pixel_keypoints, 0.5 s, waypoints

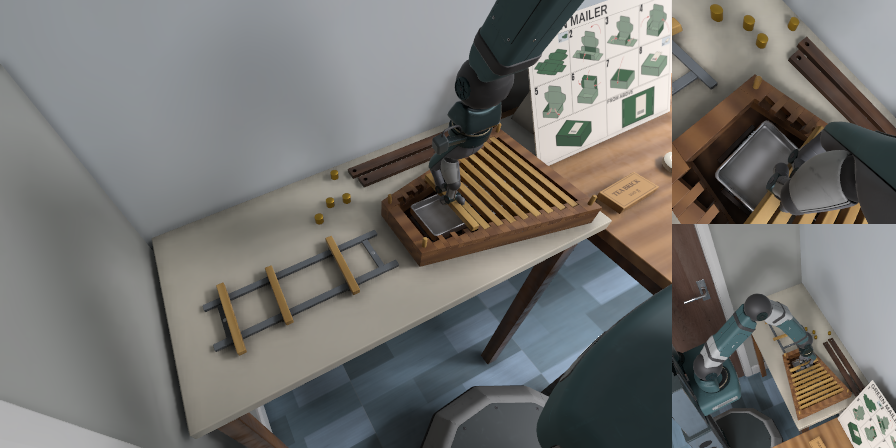R 222 -37 698, 31 89 33, -31 -23 92, 0, tips 28 62 108, 20 42 64, 5 44 116. Base. Camera 594, -9 -63 -78

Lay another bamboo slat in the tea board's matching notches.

R604380507621473505614470505t494502499i500499500m500499499 B500500500
